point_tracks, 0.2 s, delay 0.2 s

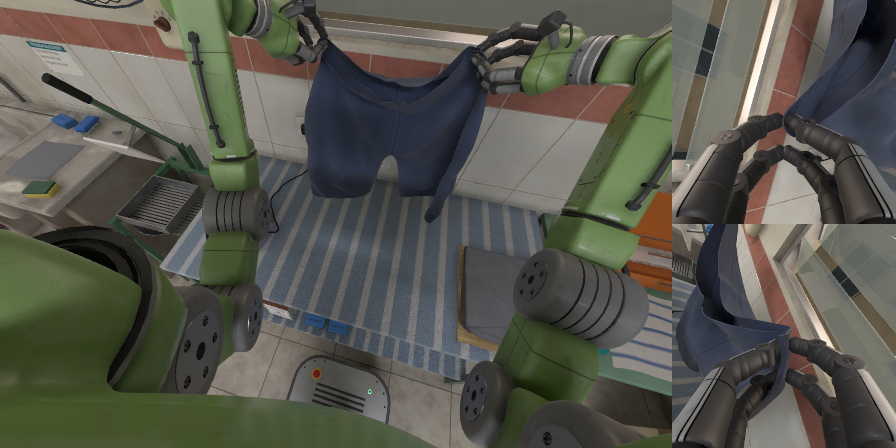R 280 -308 478, -53 -46 71, 45 -86 -22, 0, tips 18 -4 148, 18 12 147, -18 7 148, -18 -9 148. L -43 -368 509, 51 -31 80, 8 94 32, 0, tips 19 7 147, 18 -8 148, -18 -4 147, -18 5 147. Base. Camera 1631, 0 -55 -83
0: (555.4, 60.5, 0.392)
1: (479.3, 66.1, 0.480)
2: (485.5, 55.4, 0.476)
3: (0.018, -0.004, 0.148)
4: (0.018, 0.012, 0.147)
5: (-0.018, 0.007, 0.148)
6: (-0.018, -0.009, 0.148)
10: (271.4, 21.4, 0.412)
11: (314.2, 46.6, 0.512)
12: (313.1, 35.0, 0.505)
13: (0.019, 0.007, 0.147)
14: (0.018, -0.008, 0.148)
15: (-0.018, -0.004, 0.147)
16: (-0.018, 0.005, 0.147)
base: (0.000, 0.000, 0.000)

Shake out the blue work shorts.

0: (561.9, 60.4, 0.392)
1: (482.6, 67.6, 0.478)
2: (488.4, 57.2, 0.475)
3: (0.018, 0.029, 0.125)
4: (0.018, -0.033, 0.116)
5: (-0.018, -0.038, 0.113)
6: (-0.018, 0.036, 0.114)
10: (269.3, 20.0, 0.413)
11: (312.8, 46.6, 0.512)
12: (312.1, 34.9, 0.506)
13: (0.018, -0.027, 0.125)
14: (0.018, 0.039, 0.112)
15: (-0.018, 0.039, 0.113)
16: (-0.018, -0.038, 0.113)
